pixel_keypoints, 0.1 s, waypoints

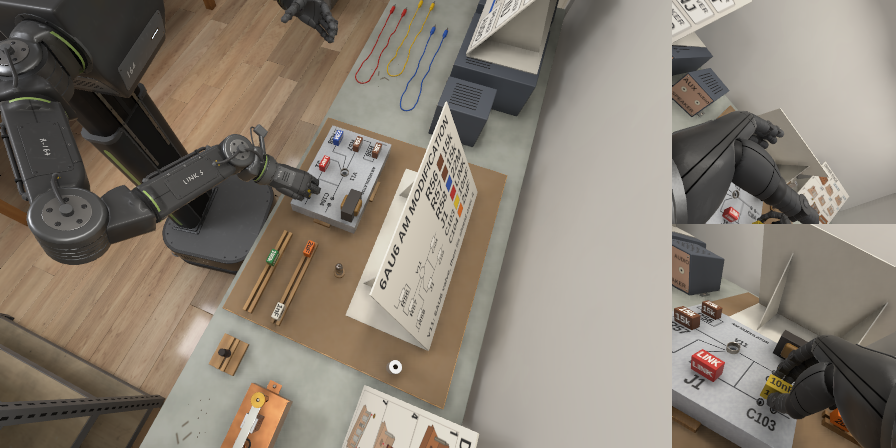R -65 -89 841, 28 18 94, 90 28 -33, 12, tips 13 27 105, 20 52 106, 5 51 105, -8 35 47, -18 35 43. L -56 -414 732, -6 85 -52, -98 -14 -11, 81, tips 13 10 103, 18 -89 104, 3 -89 105, -11 -90 102, -24 -88 86. Base. Camera 820, -2 -41 -91

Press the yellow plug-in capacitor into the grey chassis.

R452418505469441502476444506t501513496i499494498m500494497r499501499l501499501 L478157500 B500500500
